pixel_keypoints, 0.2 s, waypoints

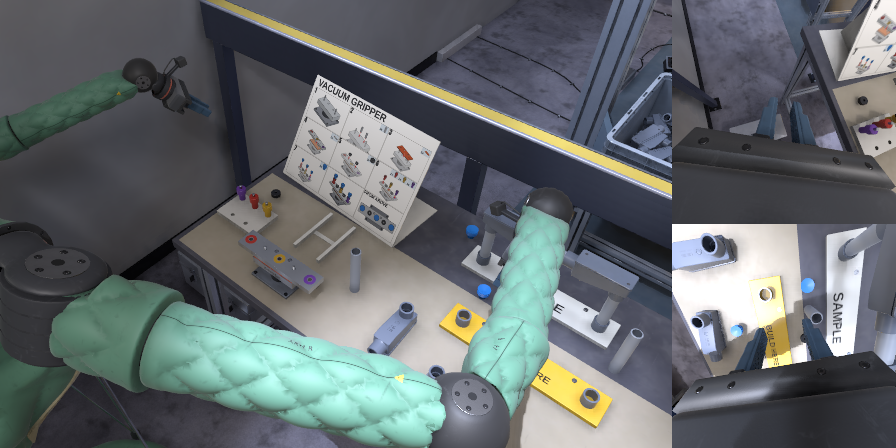R 357 104 1243, -14 61 78, 59 -58 56, 50. L -374 -328 1689, 66 29 69, 37 67 -64, 19. Camera 1153, 0 -69 -72

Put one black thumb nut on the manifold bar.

R710547519681611518694580517 L333300500371334500368322500
